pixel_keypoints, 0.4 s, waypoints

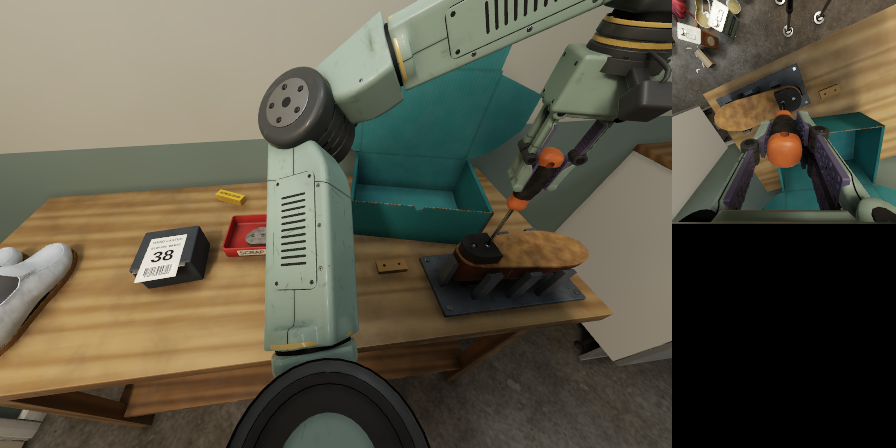R 286 -70 345, 2 67 74, -96 -19 20, 31. Base. Head -4 46. Camera 498, 0 -69 -72

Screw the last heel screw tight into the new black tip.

R761289515710438487685414534 B500500500 E499499
